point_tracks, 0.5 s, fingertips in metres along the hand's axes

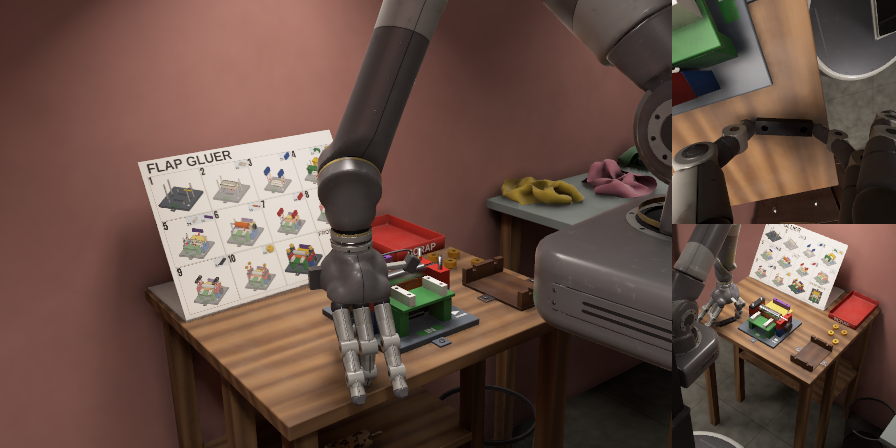R 30 199 1054, 4 95 32, 24 30 -92, 77, tips 0 -51 176, 30 120 161, 0 49 178, -30 124 157. Base. Camera 547, -4 -95 -32
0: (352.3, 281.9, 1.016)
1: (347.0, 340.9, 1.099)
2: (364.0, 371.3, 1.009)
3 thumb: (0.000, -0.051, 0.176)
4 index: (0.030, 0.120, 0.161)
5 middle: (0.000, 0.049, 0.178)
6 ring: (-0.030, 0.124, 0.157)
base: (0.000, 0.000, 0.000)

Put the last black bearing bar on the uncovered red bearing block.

0: (352.0, 274.0, 1.012)
1: (347.9, 336.0, 1.087)
2: (362.0, 360.9, 1.013)
3 thumb: (0.000, -0.042, 0.176)
4 index: (0.030, 0.107, 0.170)
5 middle: (0.000, 0.035, 0.177)
6 ring: (-0.030, 0.109, 0.169)
